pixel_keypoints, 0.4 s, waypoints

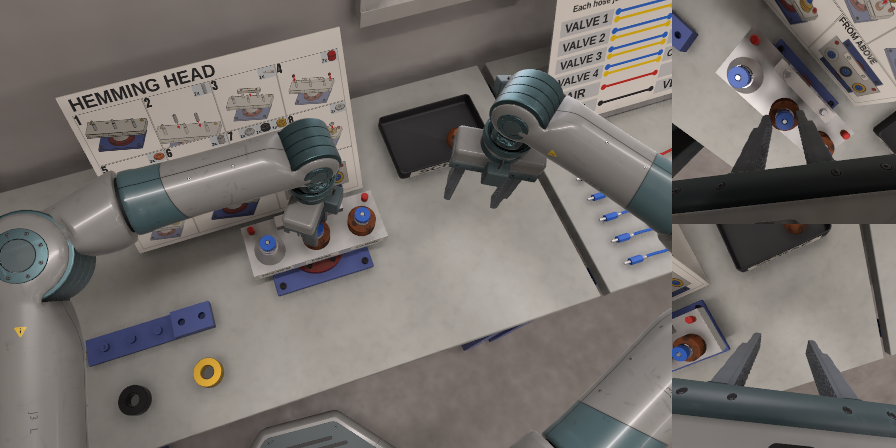R 237 -50 860, -1 38 93, 98 19 -7, 70. L -36 7 872, 0 38 93, 31 -88 36, 38. Base. Camera 959, 0 -38 -93

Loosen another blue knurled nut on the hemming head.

R655405501609449501660463501 L476461502494498494463512510 B500500500
